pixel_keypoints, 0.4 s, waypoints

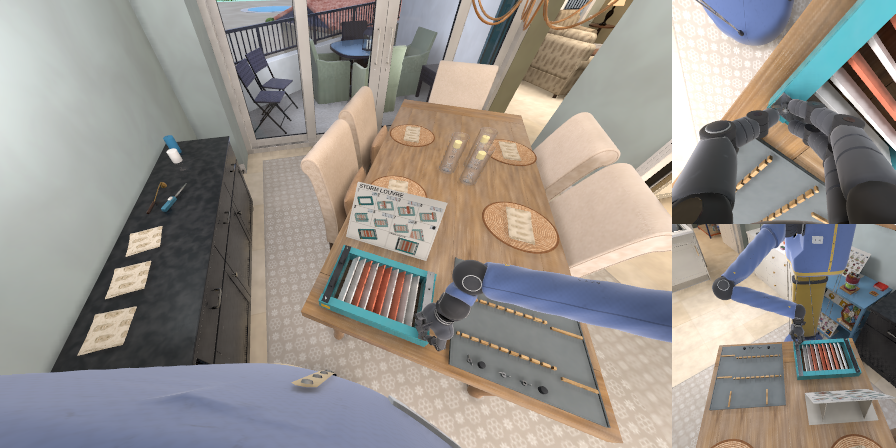R 328 394 823, 1 66 75, -30 -72 63, 11, tips 0 -18 176, 15 15 177, -15 17 178. Base. Camera 975, -1 -65 -76

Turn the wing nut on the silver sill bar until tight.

R600645498590671494588652503t500499500i500502500m500500500 B500500500
